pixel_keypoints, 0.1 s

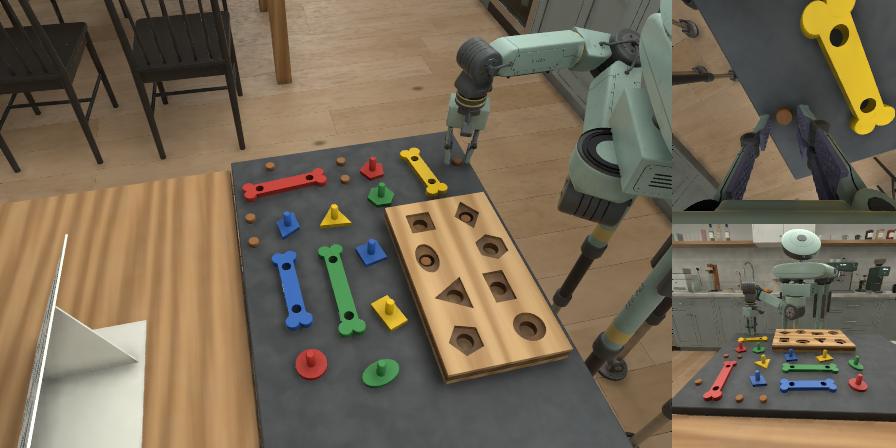R 289 -164 1202, 1 66 75, -98 -15 15, 32. Base. Camera 822, -1 -66 -75

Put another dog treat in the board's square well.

R630332500629397501612394499 B500500500
